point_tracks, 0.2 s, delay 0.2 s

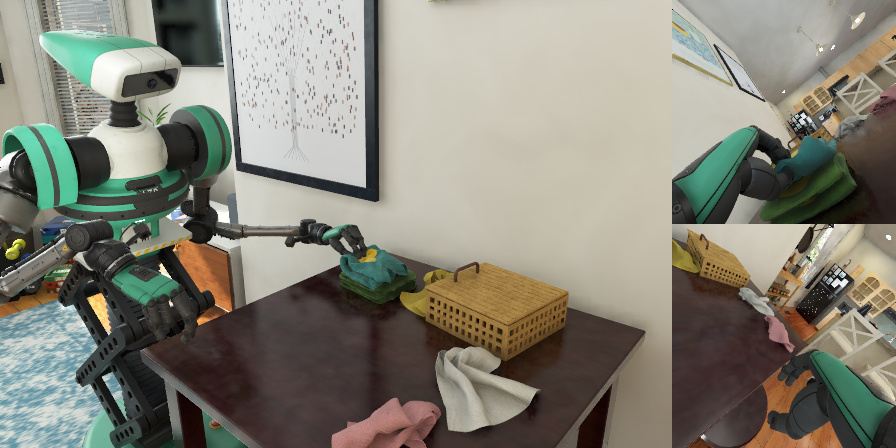R -285 192 922, 19 95 24, 92 -8 -39, 43, tips 15 18 125, 24 76 125, 6 76 126, -10 41 66, -22 39 60. L 61 90 1446, 60 69 -39, -37 68 64, 1, tips 16 -42 123, 24 -57 125, 7 -59 126, -10 -43 56, -22 -42 51. Camera 1352, -3 -95 -32
0: (154.0, 268.5, 0.893)
1: (158.6, 332.1, 0.934)
2: (187.2, 332.1, 0.909)
3: (0.015, 0.018, 0.125)
4: (0.024, 0.076, 0.125)
5: (0.006, 0.076, 0.126)
6: (-0.010, 0.041, 0.066)
7: (-0.022, 0.039, 0.060)
10: (331.1, 225.3, 1.493)
11: (355.8, 258.1, 1.453)
12: (358.8, 253.1, 1.439)
13: (0.016, -0.042, 0.123)
14: (0.024, -0.057, 0.125)
15: (0.007, -0.059, 0.126)
16: (-0.010, -0.043, 0.056)
17: (-0.022, -0.042, 0.051)

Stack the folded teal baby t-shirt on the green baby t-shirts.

0: (154.0, 268.6, 0.893)
1: (158.5, 332.2, 0.934)
2: (187.3, 332.2, 0.909)
3: (0.015, 0.017, 0.125)
6: (-0.010, 0.040, 0.066)
7: (-0.021, 0.039, 0.060)
10: (330.0, 226.4, 1.497)
11: (355.1, 258.4, 1.455)
12: (357.8, 253.7, 1.443)
13: (0.017, -0.056, 0.117)
14: (0.022, -0.049, 0.122)
15: (0.006, -0.049, 0.121)
16: (-0.011, -0.043, 0.056)
